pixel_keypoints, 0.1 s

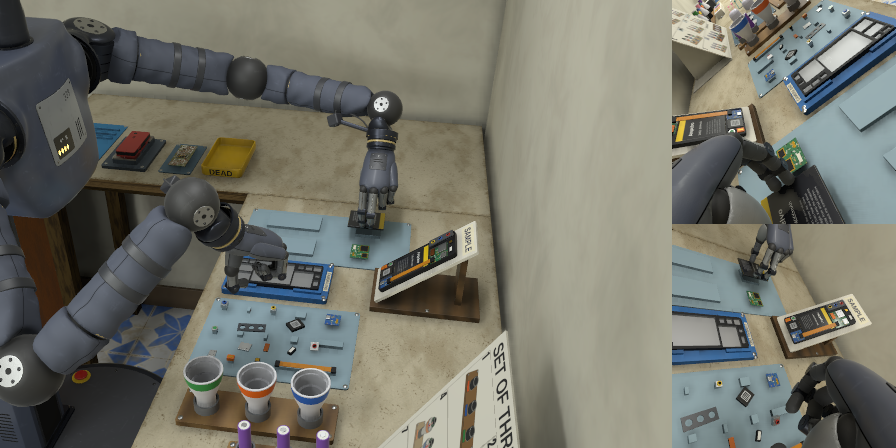R -125 96 1119, -3 84 55, 79 -32 53, 16, tips 17 25 106, 17 69 107, 6 44 74, -10 40 66, -21 39 59. L 66 -20 1474, -4 84 55, 12 -54 83, 45, tips 14 -17 124, 23 -76 125, 6 -78 125, -10 -41 57, -22 -41 51. Base. Camera 1644, 3 -83 -55

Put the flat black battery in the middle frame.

R418495500410596499431582501t500500500i500500500m500500500r500500500l500500500 L518407474517475471513494478t502486498i499505499m500508498r500500500l500500500 B500500500
